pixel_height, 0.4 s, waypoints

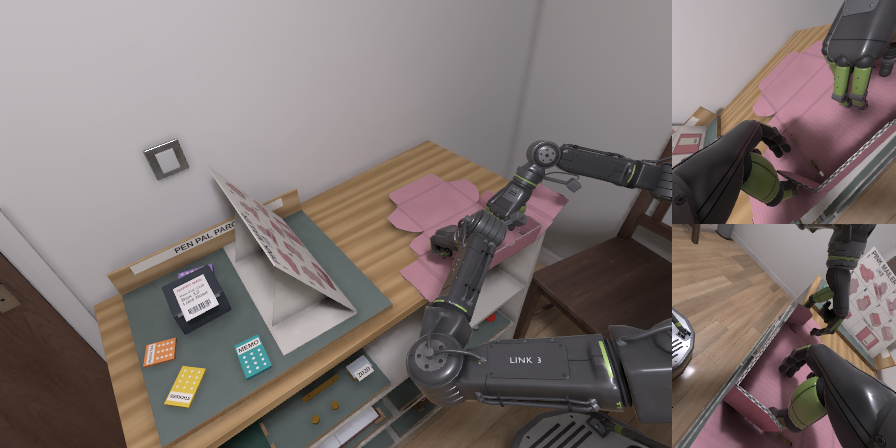R 359 768 785, -5 100 5, -81 -1 -58, 54, tips 15 13 124, 23 81 125, 6 82 125, -10 40 66, -21 39 59. L 203 749 684, -1 100 1, 35 1 -94, 37, tips 15 -21 124, 24 -72 125, 6 -73 124, -10 -40 65, -21 -40 59. Base. Camera 785, -8 66 75, 99 12 0

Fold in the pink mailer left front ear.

R502235006501501500501t501501500i499504500r500501499l499500500 L461250036500499500507t500508501i500499500m500498501r500500500l500500500 B500500500
